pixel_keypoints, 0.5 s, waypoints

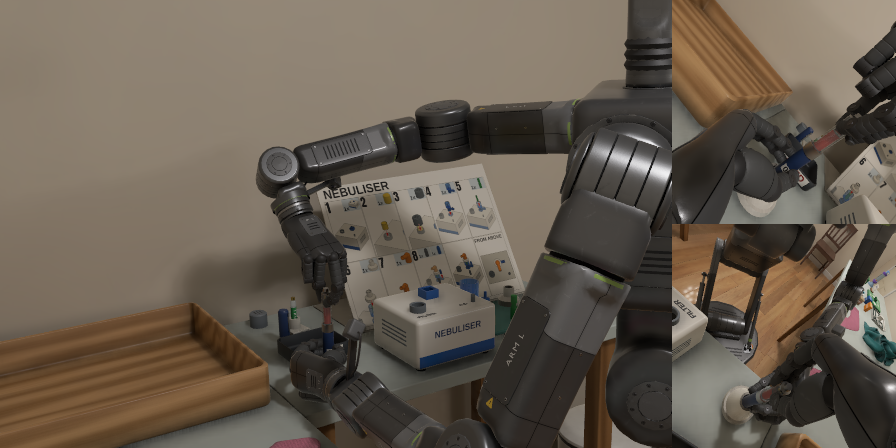R -14 119 1332, 4 97 25, 61 18 -77, 7, tips 15 33 124, 24 53 125, 7 56 125, -10 43 56, -22 42 51. L -16 207 1348, 24 -15 96, 97 1 -24, 13, tips 16 -32 124, 24 -59 126, 7 -60 126, -10 -43 56, -22 -42 51. Base. Camera 600, -5 -97 -25

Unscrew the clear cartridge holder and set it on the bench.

R486501498482605496500608503t500499500i500501500m500502500r500500500l501499501 L470721500496686501484686499t497476491i497514494m499510496r500500500l501500501 B500500500
